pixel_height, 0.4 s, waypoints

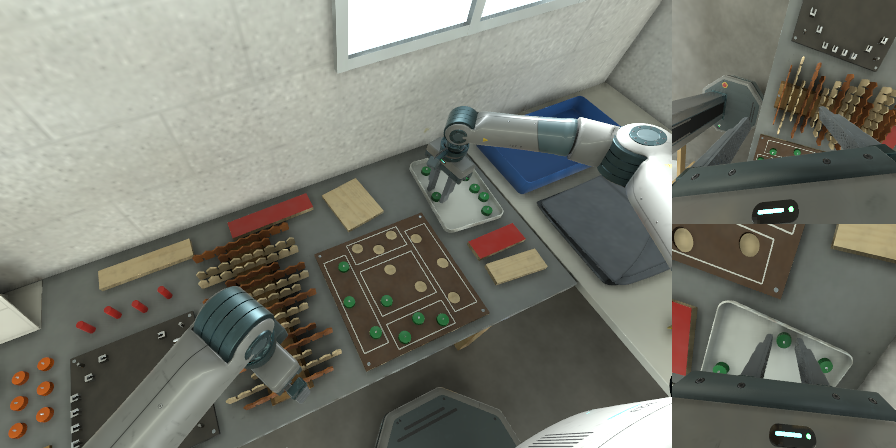R 279 848 637, 0 100 0, -56 0 83, 42. L -128 662 118, 0 100 0, -76 0 65, 128. Base. Camera 880, -2 85 53, 100 3 0

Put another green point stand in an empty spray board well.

R436193022500500500500 L274366217 B500500500
